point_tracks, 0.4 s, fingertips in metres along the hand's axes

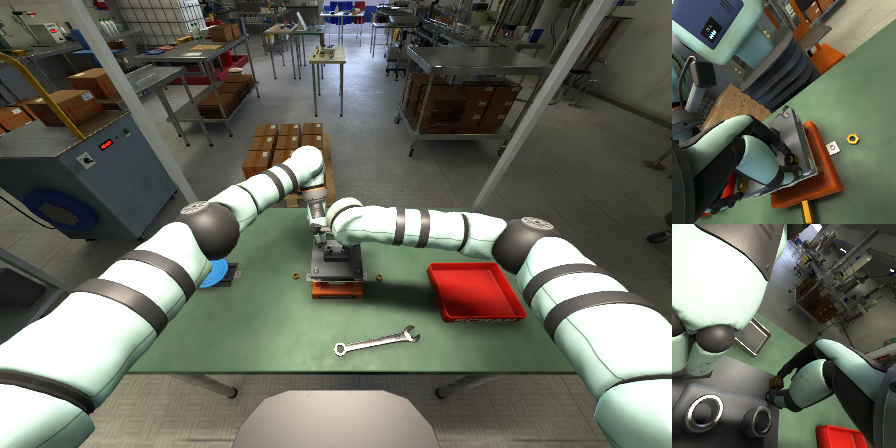R 55 47 614, 1 68 73, 41 -67 62, 10, tips 13 23 105, 13 55 105, 5 37 62. L -50 46 614, 0 69 72, -31 -69 66, 9, tips 13 -24 104, 13 -53 105, 5 -36 62. Base. Head 0 42. Camera 600, 0 -69 -73
0: (358.0, 208.4, 0.526)
1: (353.0, 244.2, 0.605)
2: (356.9, 236.3, 0.624)
3 thumb: (0.013, 0.023, 0.105)
4 index: (0.013, 0.055, 0.105)
5 middle: (0.005, 0.037, 0.062)
10: (313.9, 207.4, 0.528)
11: (315.6, 236.0, 0.624)
12: (318.3, 243.7, 0.605)
13 thumb: (0.013, -0.024, 0.104)
14 index: (0.013, -0.053, 0.105)
15 middle: (0.005, -0.036, 0.062)
base: (0.000, 0.000, 0.000)
head: (0.001, 0.733)

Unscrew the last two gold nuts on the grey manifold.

0: (358.1, 208.1, 0.526)
1: (353.8, 242.7, 0.608)
2: (356.3, 237.4, 0.621)
3 thumb: (0.014, 0.032, 0.103)
4 index: (0.014, 0.048, 0.103)
5 middle: (0.005, 0.037, 0.061)
10: (313.8, 207.2, 0.527)
11: (315.8, 237.0, 0.621)
12: (317.8, 242.3, 0.608)
13 thumb: (0.013, -0.032, 0.103)
14 index: (0.014, -0.044, 0.103)
15 middle: (0.005, -0.036, 0.060)
